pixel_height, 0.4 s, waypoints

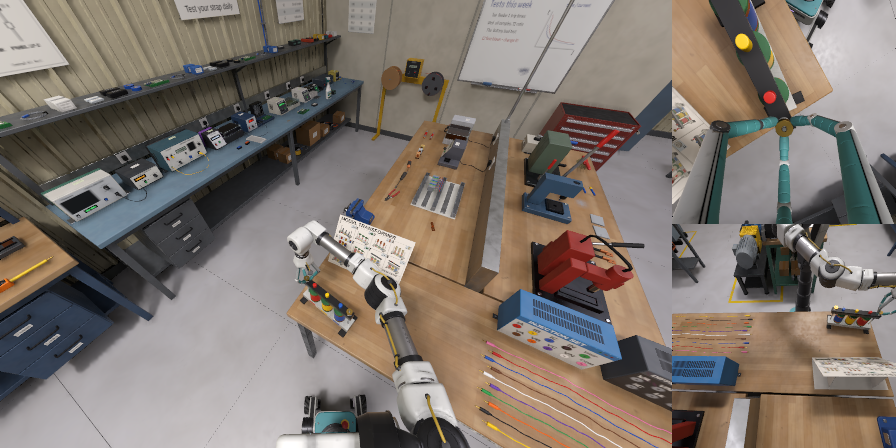R -142 964 545, 0 100 0, -100 0 6, 22, tips 0 -17 199, 15 8 199, -15 9 199. Base. Camera 1137, 0 73 68, 100 0 0

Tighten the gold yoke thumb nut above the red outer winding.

R306277173500508500504t500499500i501501500m499501500 B500500500
